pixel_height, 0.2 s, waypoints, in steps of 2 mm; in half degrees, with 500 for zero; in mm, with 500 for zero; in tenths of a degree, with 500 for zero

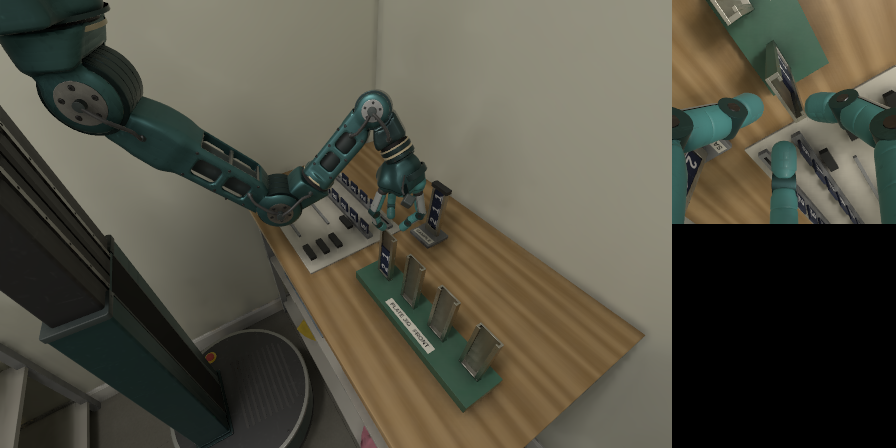R 100 481 509, -7 100 -5, -86 -3 52, 33, tips 0 -25 152, 21 12 153, -21 12 153. Base. Camera 1551, -3 69 72, 100 5 0

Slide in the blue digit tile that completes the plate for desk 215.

R386217530500500500501t500500500i501500499m500500500 B500500500
